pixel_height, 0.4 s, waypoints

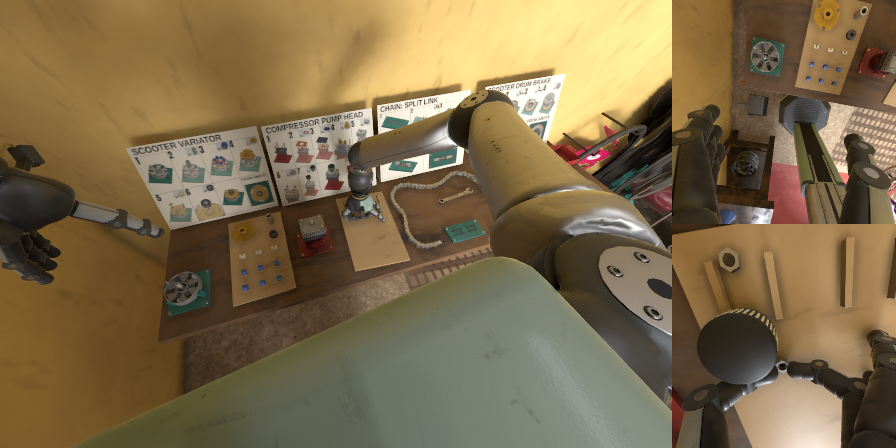R 89 729 497, 6 100 2, 99 -6 13, 7, tips 0 -15 128, 23 89 139, 0 10 130, -23 91 138. L -370 318 164, 0 100 0, 92 0 39, 126, tips 0 76 145, 23 -74 147, 0 -74 147, -23 -74 147. Base. Head -23 57. Camera 740, 0 84 54, 100 0 0

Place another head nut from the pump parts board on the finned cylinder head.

R357212051500498500493t500504499i500492504m500495498r500493504 L099245421500500500500 B500500500
